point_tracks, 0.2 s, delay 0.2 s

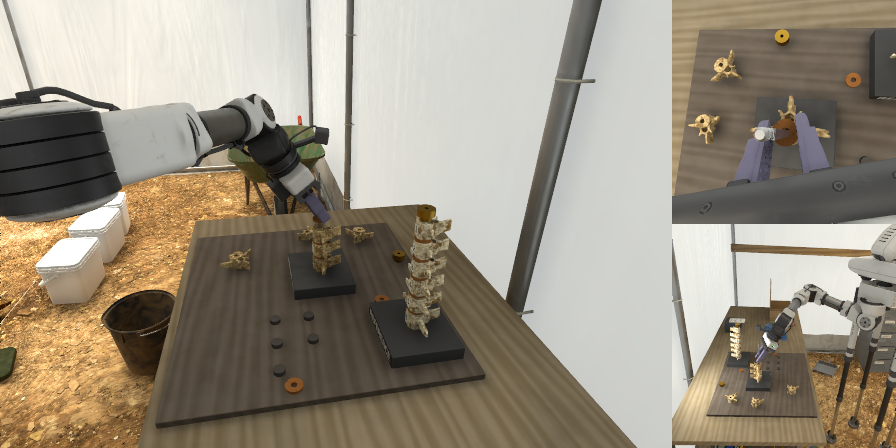R -31 -22 806, 48 65 59, 44 40 -80, 24. Base. Camera 502, 0 -89 -45
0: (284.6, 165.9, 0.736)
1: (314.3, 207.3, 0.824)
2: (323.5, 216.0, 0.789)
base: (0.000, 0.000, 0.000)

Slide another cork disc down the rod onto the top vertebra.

0: (284.9, 174.0, 0.742)
1: (316.7, 216.6, 0.821)
2: (320.9, 220.6, 0.805)
